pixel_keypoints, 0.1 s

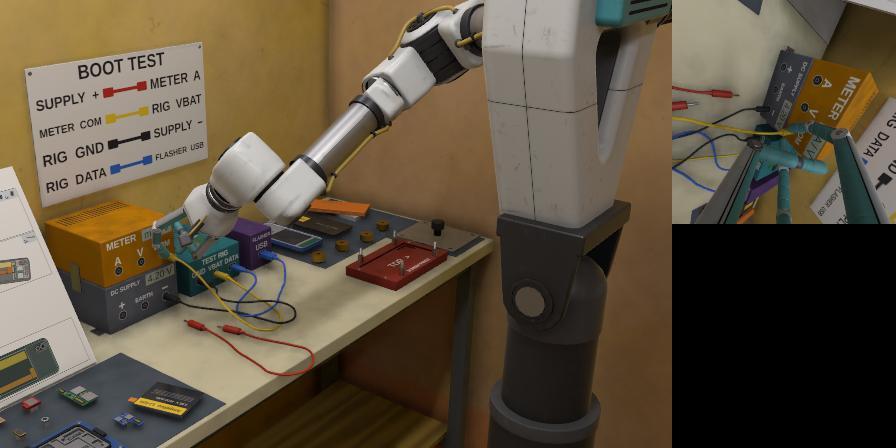R -269 52 1356, -50 46 74, -43 -87 24, 41, tips 0 53 154, 11 6 199, -12 7 199. Base. Camera 646, 1 -93 -36

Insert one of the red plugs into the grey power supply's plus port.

R366494499347569498332517499t500499499i500500500m500500500
